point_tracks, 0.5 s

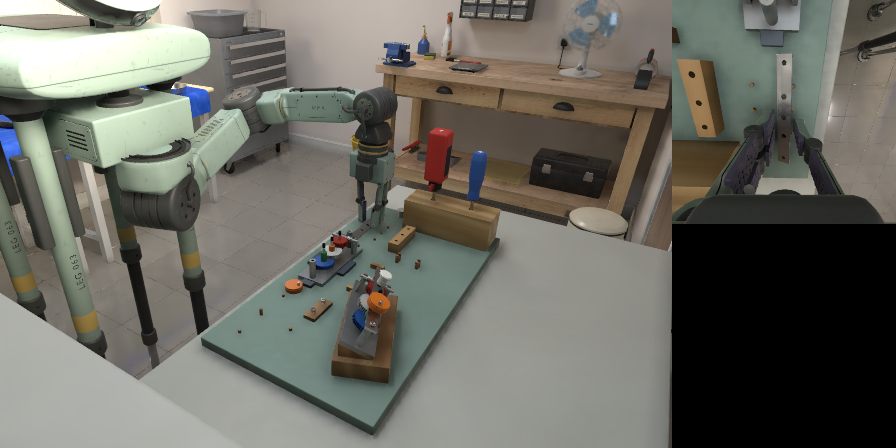R 76 -19 1074, -1 88 47, -86 -25 45, 25. Base. Camera 1384, 1 -88 -47
0: (371.4, 164.1, 1.017)
1: (377.8, 216.9, 1.064)
2: (360.1, 212.1, 1.084)
base: (0.000, 0.000, 0.000)

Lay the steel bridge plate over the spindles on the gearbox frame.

0: (372.3, 168.3, 1.019)
1: (378.7, 220.8, 1.066)
2: (361.0, 215.9, 1.086)
